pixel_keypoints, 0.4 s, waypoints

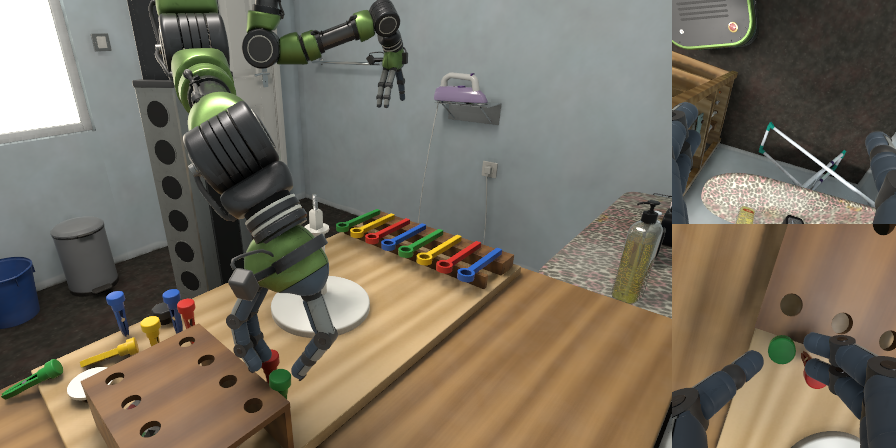R -63 150 476, -10 96 25, -93 -18 31, 32, tips 0 -25 145, 12 24 147, -12 24 147. L 174 -381 1312, 3 91 40, 51 -36 78, 126, tips 0 75 145, 12 -74 147, -12 -74 147. Base. Camera 449, -3 -91 -41

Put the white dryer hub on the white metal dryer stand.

R450572509465732507420711509t500500500i500500500m500500500 L557250500 B500500500
